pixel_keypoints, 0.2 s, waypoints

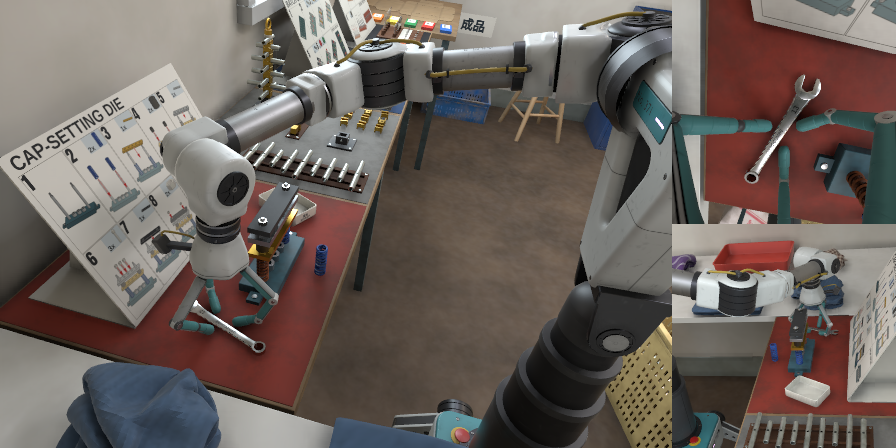R -188 176 768, -12 81 57, 53 -43 73, 36, tips 0 -24 168, 21 12 167, -21 12 167. Base. Camera 597, 9 -79 -60

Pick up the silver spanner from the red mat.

R383577501375671505395646496t500505500i496498500m504498500 B500500500
